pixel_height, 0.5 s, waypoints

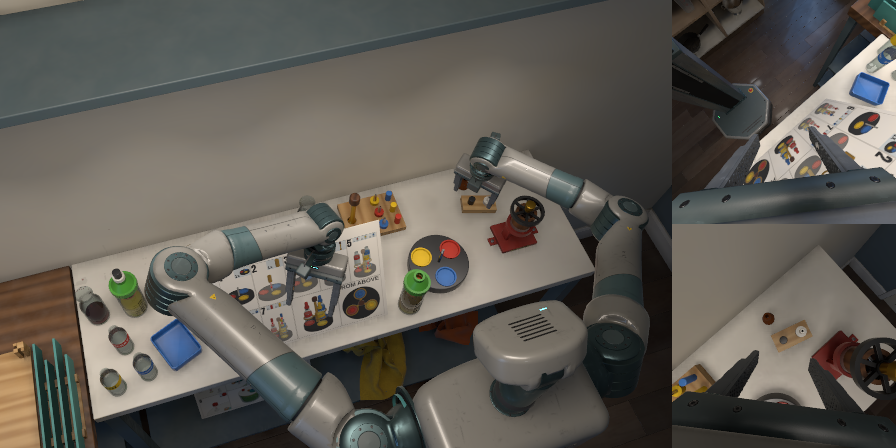R 453 1558 979, 11 98 17, 84 0 -54, 91. L 4 1448 597, -8 95 -30, -96 0 26, 90. Base. Camera 1678, 4 87 49, 100 -4 0

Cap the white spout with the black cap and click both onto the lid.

R475189090485555516466 L310304229
